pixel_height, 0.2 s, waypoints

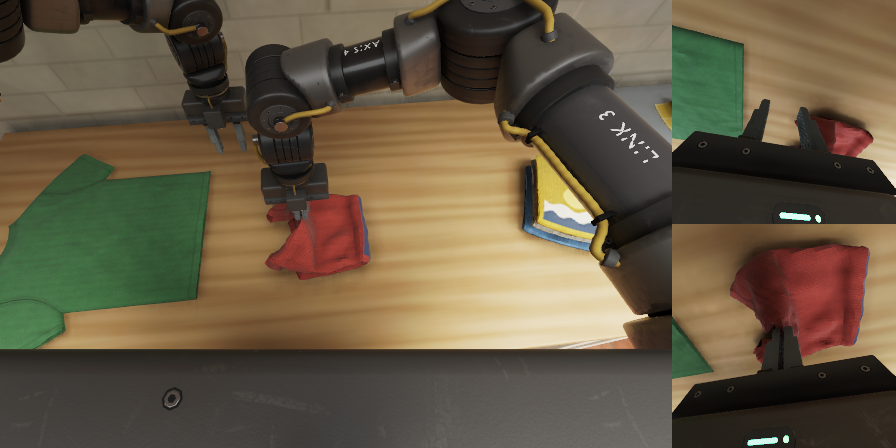R -70 538 332, 0 100 1, 99 0 11, 4. L -225 508 484, 1 99 -11, 99 0 11, 39. Base. Head 0 60. Camera 639, 0 87 50, 100 0 0

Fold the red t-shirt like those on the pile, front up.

R327196148500500500500 L230144132502500501500 B500500501 E499500
